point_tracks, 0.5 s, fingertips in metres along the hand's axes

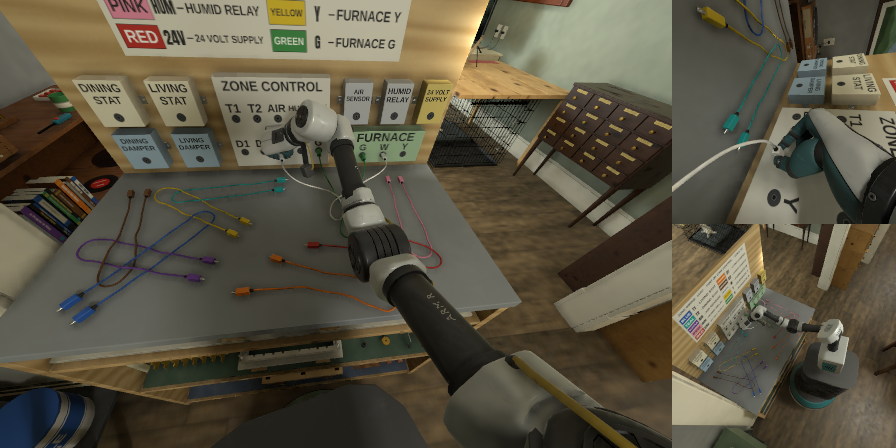R -165 -200 677, -8 2 100, -100 2 -8, 2, tips 13 33 125, 16 55 127, 6 45 63, -10 43 55, -22 42 51. Base. Head -17 39. Camera 1316, 4 -68 -74
0: (271.6, 140.1, 0.558)
1: (283.4, 155.6, 0.678)
2: (275.9, 155.6, 0.677)
3 thumb: (0.013, 0.033, 0.125)
4 index: (0.016, 0.055, 0.127)
5 middle: (0.006, 0.045, 0.063)
6 ring: (-0.010, 0.043, 0.055)
7 little: (-0.022, 0.042, 0.051)
base: (0.000, 0.000, 0.000)
head: (-0.300, 0.682)

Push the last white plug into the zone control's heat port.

0: (270.6, 136.5, 0.568)
1: (283.1, 152.6, 0.688)
2: (276.3, 152.5, 0.687)
3 thumb: (0.016, 0.047, 0.121)
4 index: (0.018, 0.041, 0.121)
5 middle: (0.006, 0.044, 0.063)
6 ring: (-0.011, 0.043, 0.055)
7 little: (-0.022, 0.042, 0.050)
head: (-0.303, 0.682)
